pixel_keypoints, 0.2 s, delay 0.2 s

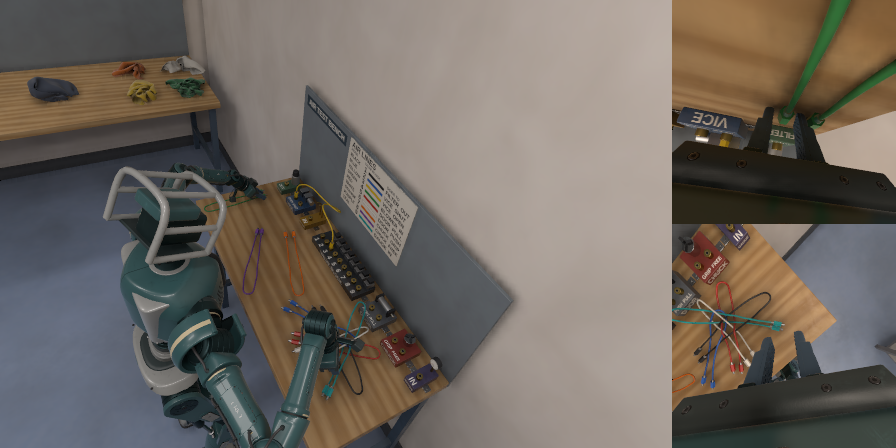R -2 384 1118, 18 70 69, -3 71 -71, 27. L -355 -139 1962, 51 31 80, -49 -66 57, 27. Base. Camera 1344, 13 -70 -70

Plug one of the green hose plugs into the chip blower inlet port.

L408443502425455498426459506 B500500500
